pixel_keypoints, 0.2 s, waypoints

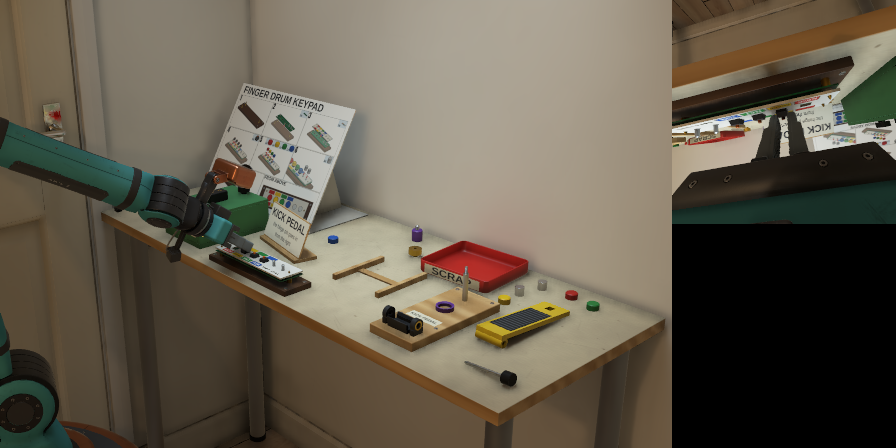R -190 41 1874, 60 37 71, -67 -26 70, 12. Base. Camera 737, -1 -94 -35

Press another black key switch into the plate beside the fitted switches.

R367497501410532503405527498 B500500500
